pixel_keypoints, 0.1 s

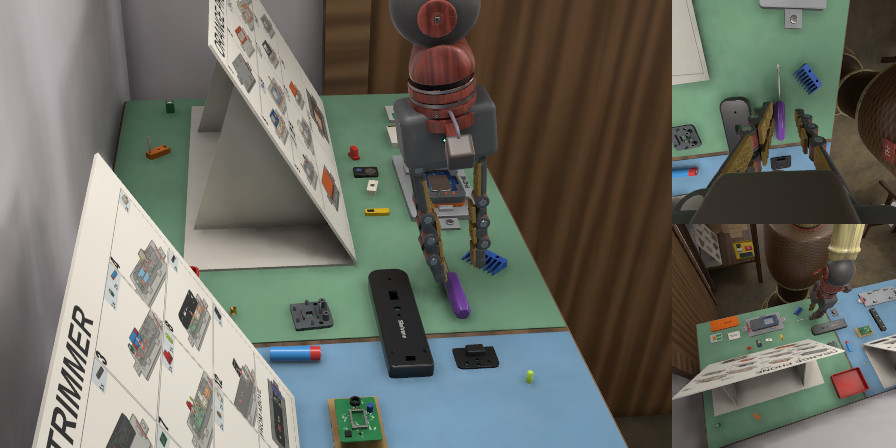R 127 29 1022, 14 83 55, 98 -19 3, 32. Base. Camera 1418, 2 -85 -53

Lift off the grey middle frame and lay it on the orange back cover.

R613350509593508506645482518 B500500500
